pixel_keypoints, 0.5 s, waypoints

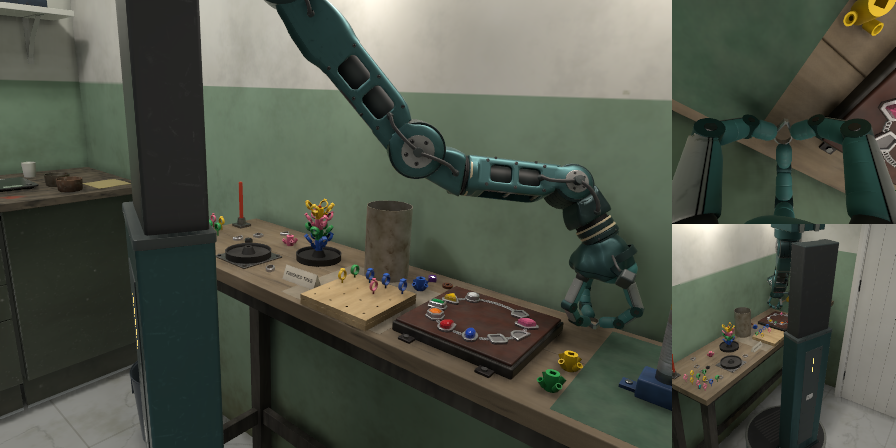R 440 173 843, -1 96 27, -78 -18 59, 18, tips 0 -18 136, 15 9 137, -15 9 136. Base. Camera 1254, 3 -96 -27

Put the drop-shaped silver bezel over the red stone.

R751541454747647462740636462t500503499i496497497m504497497 B500500500
